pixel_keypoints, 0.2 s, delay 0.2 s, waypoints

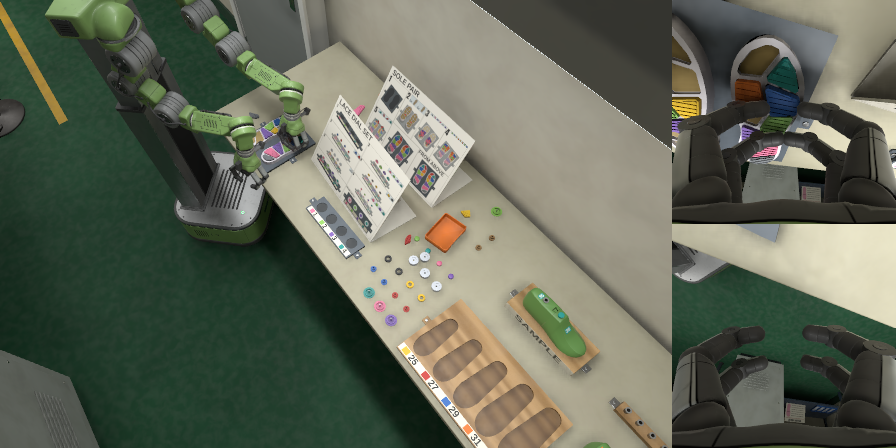R -308 -151 1850, -3 61 79, 84 45 -32, 36, tips 18 -26 131, 18 26 131, -18 26 130, -18 -26 131. L -166 -298 1956, -6 59 80, 73 58 -37, 26, tips 18 20 131, 18 -22 131, -18 -6 130, -18 7 130. Base. Camera 1593, -8 -47 -88

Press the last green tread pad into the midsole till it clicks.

R411401500407430501421442499t500499500i500500500m500500500r500500500 L455346498461387497451375499t500504500i500496501m500496500r500504500 B500500500
